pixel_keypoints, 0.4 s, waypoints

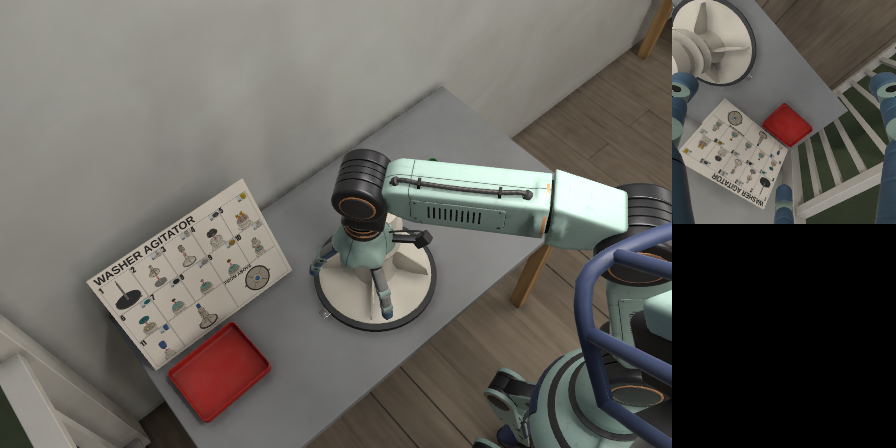R 46 79 1041, 4 52 86, -56 72 -41, 142, tips 0 -82 147, 71 41 147, -71 41 147. Base. Camera 1463, -5 -52 -85

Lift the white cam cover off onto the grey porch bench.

R522513505549515504496624504 B598496422
